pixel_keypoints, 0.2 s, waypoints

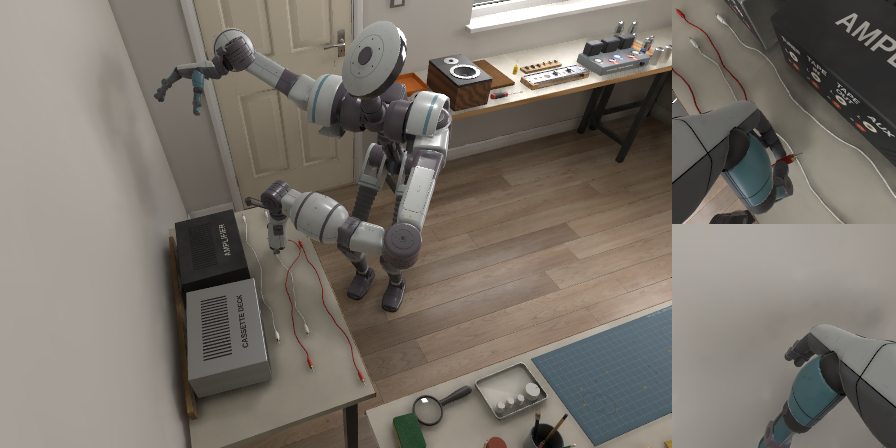R -509 -392 1457, -40 92 1, -90 -39 18, 119, tips 21 -14 152, 30 130 154, 6 130 155. L -220 56 1695, -8 15 99, -12 -98 14, 0, tips 23 -46 132, 27 -69 135, 9 -55 79. Base. Camera 1277, -4 -71 -70

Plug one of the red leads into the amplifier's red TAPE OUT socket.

R357267500 L443524505442522504443530506t504481489i505520487m500500500 B500500500
